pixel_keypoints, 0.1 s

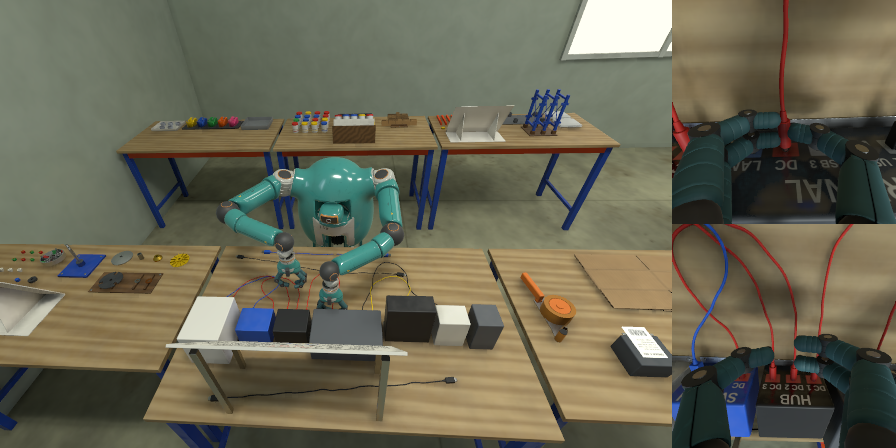R -180 255 1300, 4 81 59, 100 -5 1, 19, tips 0 -18 130, 12 18 130, -12 17 130. L -15 358 1268, 4 81 59, 99 6 -14, 5, tips 0 12 129, 12 -11 130, -12 -10 130. Base. Camera 1966, -4 -78 -63

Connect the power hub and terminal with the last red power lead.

R452559500t500500499i500499500m500500500 L494603497496633498493633496t500479483i500519488m500519487 B500500500
